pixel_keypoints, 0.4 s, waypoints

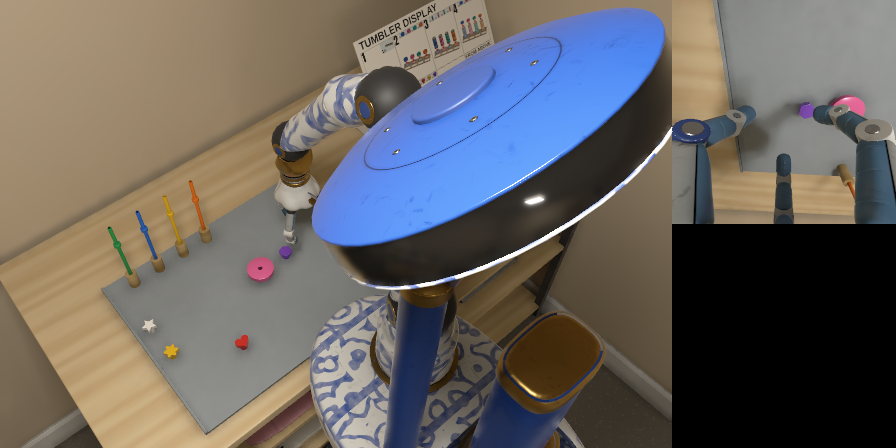R -76 -4 1428, 2 60 80, -97 19 -12, 68, tips 0 -42 147, 36 21 146, -37 21 147. Base. Camera 2084, -2 -62 -79

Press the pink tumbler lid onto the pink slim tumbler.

R417498505444545503402554504t500499500i500501500m500500500 B500500500
